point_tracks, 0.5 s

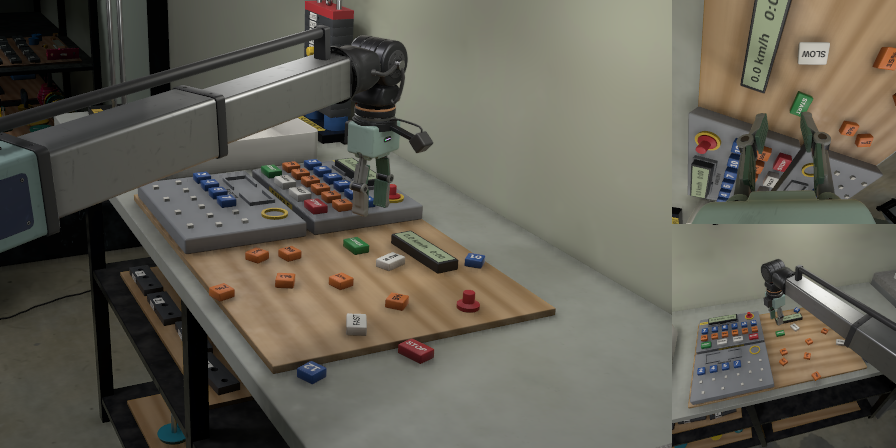R 56 -35 1560, -3 93 37, -63 27 -73, 43. Base. Camera 618, 3 -93 -36
0: (373.3, 128.4, 1.517)
1: (381.8, 196.1, 1.583)
2: (358.1, 205.9, 1.538)
base: (0.000, 0.000, 0.000)

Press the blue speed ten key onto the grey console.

0: (460.2, 145.2, 1.469)
1: (460.8, 213.2, 1.539)
2: (447.9, 226.1, 1.486)
